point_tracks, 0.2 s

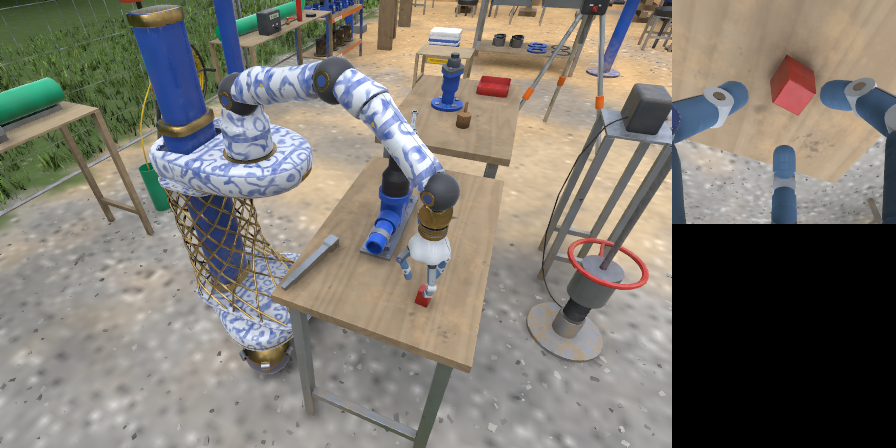R 206 133 863, 3 77 63, 87 29 -40, 55, tips 0 -36 147, 31 18 146, -31 18 146. Base. Camera 1433, -2 -77 -64
0: (429.3, 241.6, 0.786)
1: (407.3, 273.8, 0.878)
2: (438.3, 285.1, 0.848)
3: (0.000, -0.036, 0.147)
4: (0.031, 0.018, 0.146)
5: (-0.031, 0.018, 0.146)
base: (0.000, 0.000, 0.000)

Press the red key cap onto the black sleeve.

0: (429.5, 241.4, 0.787)
1: (407.4, 273.5, 0.878)
2: (438.3, 285.0, 0.848)
3: (0.000, -0.035, 0.146)
4: (0.032, 0.018, 0.146)
5: (-0.030, 0.018, 0.146)
